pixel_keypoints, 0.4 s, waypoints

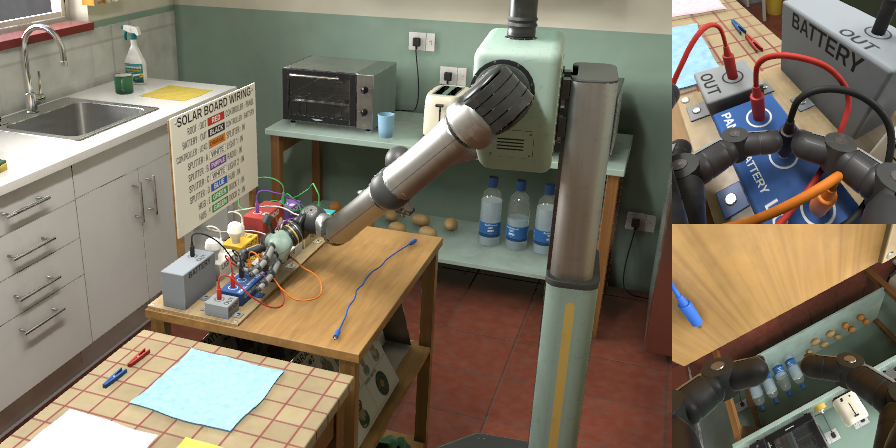R 163 -44 2363, -2 53 85, -78 -54 32, 20, tips 0 -19 129, 23 103 129, 0 19 130, -23 95 135. L -235 114 2047, -75 54 -37, -58 -28 77, 5, tips 0 14 130, 23 -78 145, 0 -9 131, -23 -77 145. Base. Camera 947, 1 -93 -37

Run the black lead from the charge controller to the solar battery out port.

R559440500t500500500i500500500m500501500r500505496 L444531501404567499408571502t500483489i500500500m500525481r500501500 B500500500
